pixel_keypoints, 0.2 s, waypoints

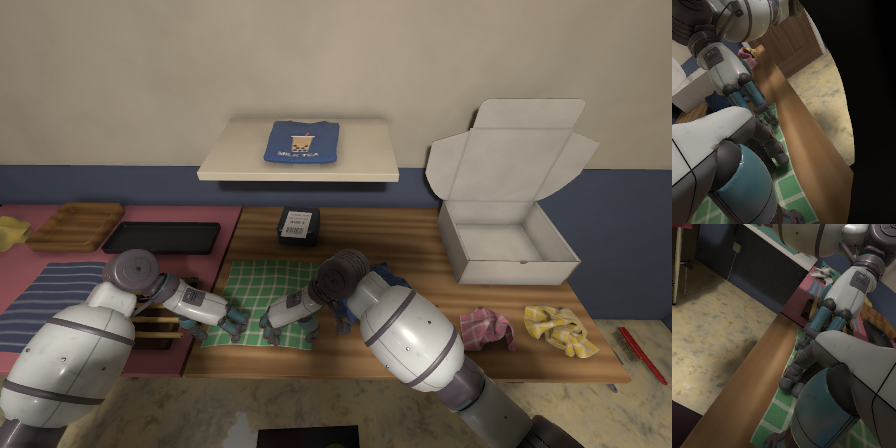R -105 273 733, -2 73 68, -100 -1 -2, 60, tips 22 18 154, 30 98 155, 6 98 155. L -285 268 735, 3 73 69, -100 2 2, 60, tips 22 -18 153, 30 -98 155, 6 -98 154. Base. Head 0 43. Camera 1504, 0 -73 -68

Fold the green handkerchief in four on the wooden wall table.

R452627503474667503439667503i500500500m500500500 L366624503365664502401663502t500500500i500500500m500500500 B500500500 E499500
